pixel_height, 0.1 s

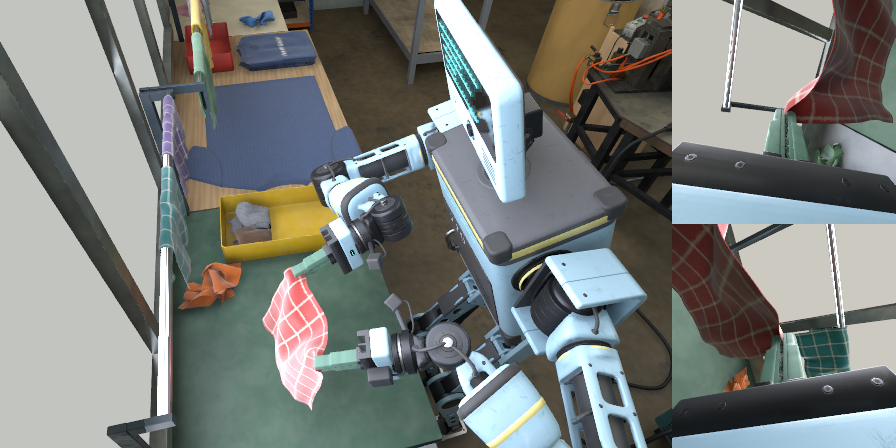R -60 716 510, -86 29 -42, -29 -95 -7, 2. L -11 716 324, -96 29 -1, 29 96 7, 2. Base. Camera 1086, 1 75 66, 100 -2 0

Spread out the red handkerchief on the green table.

R298271370500500499498 L322362370500499499498 B500500500
